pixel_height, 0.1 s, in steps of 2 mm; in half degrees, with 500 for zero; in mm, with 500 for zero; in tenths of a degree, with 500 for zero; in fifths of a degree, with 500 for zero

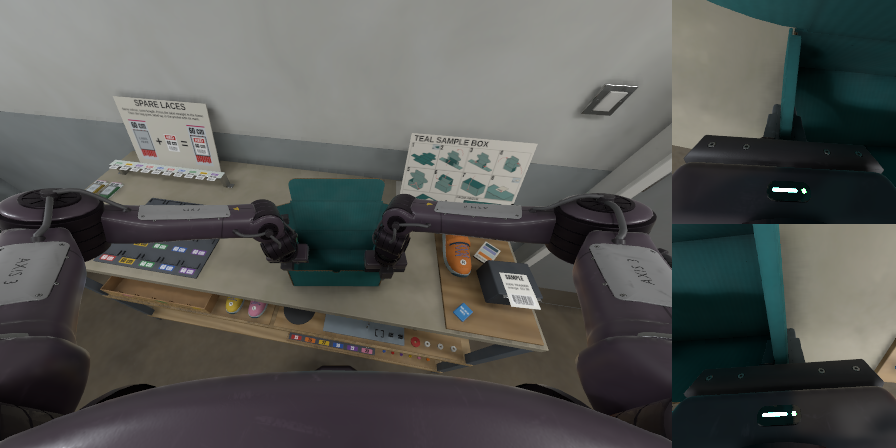R 136 656 301, 0 100 0, 100 0 0, 9. L -134 645 350, 0 96 30, 100 0 0, 9. Base. Head 0 52. Camera 1550, 0 79 61, 100 0 0

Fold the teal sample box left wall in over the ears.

R378275446500500500520 L294260452500500499521 B500500500
